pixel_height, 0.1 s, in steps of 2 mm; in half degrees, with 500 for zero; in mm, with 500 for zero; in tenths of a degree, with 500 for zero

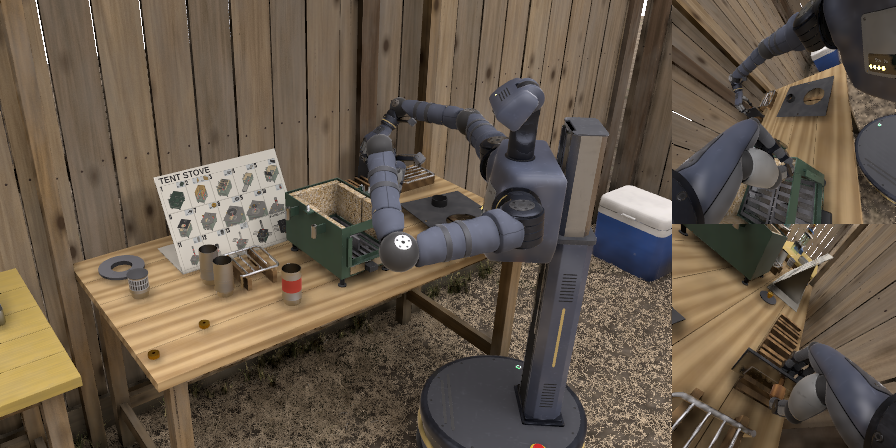R 153 1012 2461, -6 100 -4, -82 -7 -57, 33, tips 15 22 125, 21 69 126, 4 70 125, -12 70 122, -28 69 109. L 176 847 1813, 4 100 9, -35 10 -93, 0, tips 14 -38 124, 18 -49 125, 6 -44 69, -10 -41 62, -22 -40 56. Base. Camera 1836, 0 46 89, 100 -1 0

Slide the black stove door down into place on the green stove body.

R374161412500500500484t504537486i499481494m500491497r500495498l500498500 L396194495t501495499i500499500m500500500r500500500l500500500 B500500500
